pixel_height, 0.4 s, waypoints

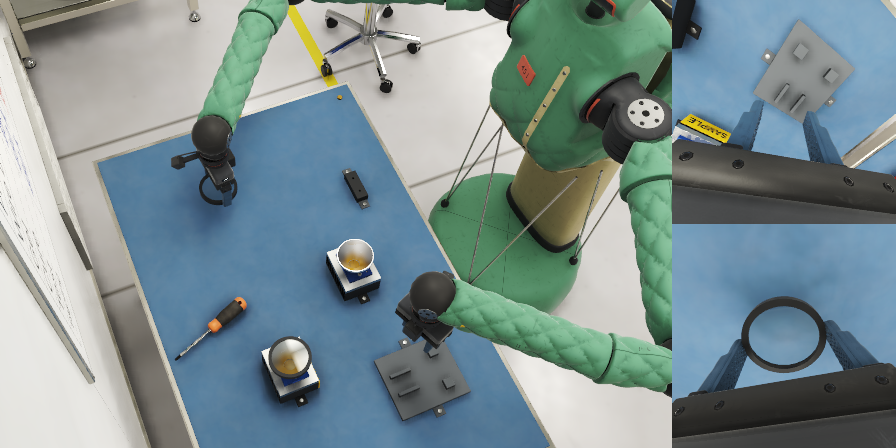R -201 1700 1075, -1 100 0, -49 -1 87, 90. L 250 1595 650, 0 100 0, 72 0 -70, 48. Base. Camera 1766, 4 87 50, 100 -5 0

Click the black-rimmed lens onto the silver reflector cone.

R269206107499500499493 L417336171500500500500 B500500500
